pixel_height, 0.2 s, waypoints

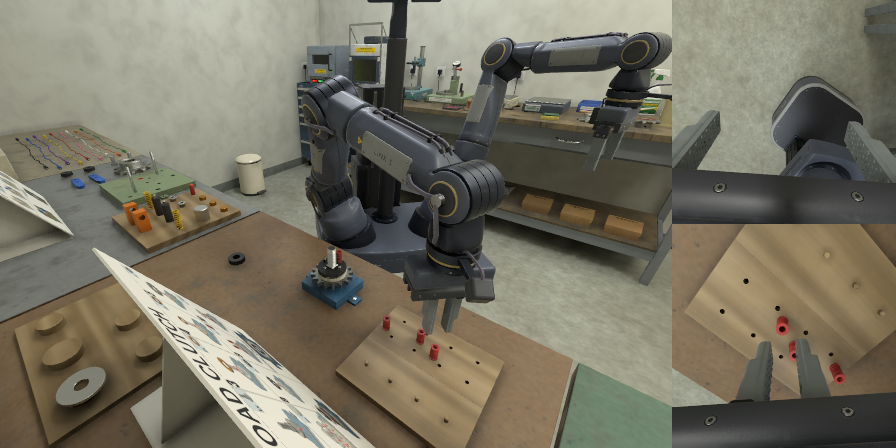R 153 379 351, 0 100 0, -99 0 -10, 20. L 621 243 723, 0 100 0, -79 0 -61, 110. Base. Camera 464, -1 49 87, 100 1 0

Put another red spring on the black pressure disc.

R438335064499499500500 L599158221 B500500500
